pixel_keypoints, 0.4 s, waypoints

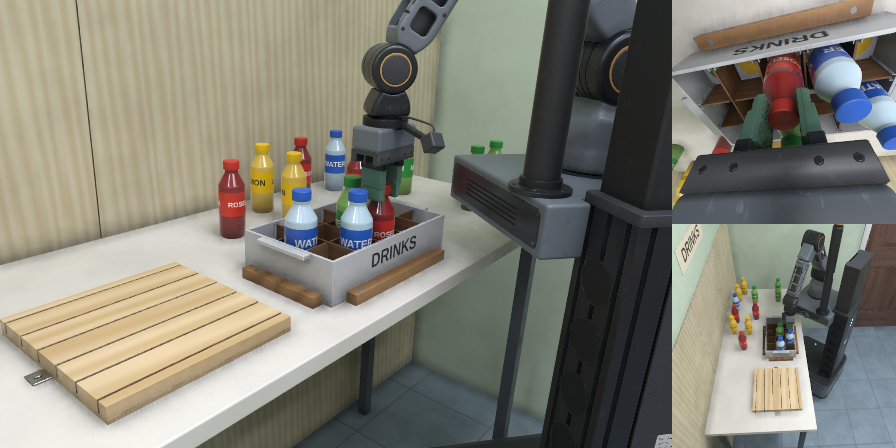R 71 -54 913, -4 94 33, -65 23 -73, 28. Base. Camera 388, 4 -94 -33

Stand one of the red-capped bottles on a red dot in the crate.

R548336500554444505532454495 B500500500
